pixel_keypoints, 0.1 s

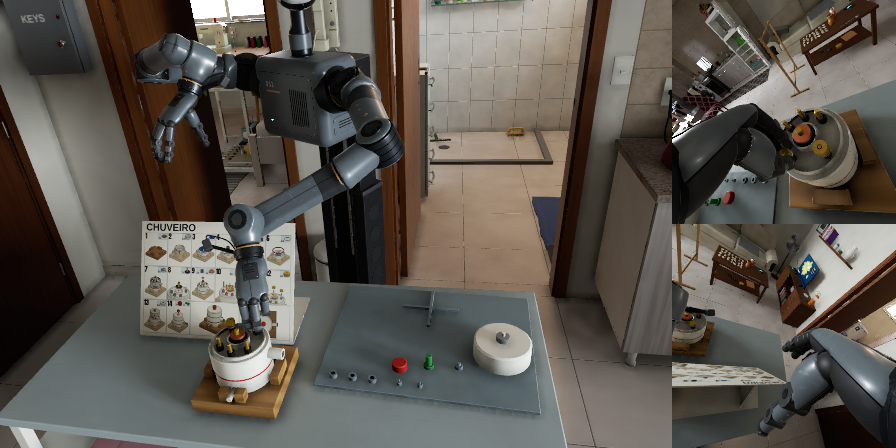R -373 -185 1288, 9 87 48, -66 41 -63, 96, tips 17 -13 122, 29 106 123, 6 107 125, -18 107 121. L -183 213 1140, 9 88 47, -19 -45 87, 9, tips 17 -35 123, 25 -60 124, 6 -63 124, -13 -40 60. Camera 1717, -8 -87 -48

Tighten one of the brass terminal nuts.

R339317500369377500330399500 L408575499418638496415647504t501487496i499506498m500507497r500499497
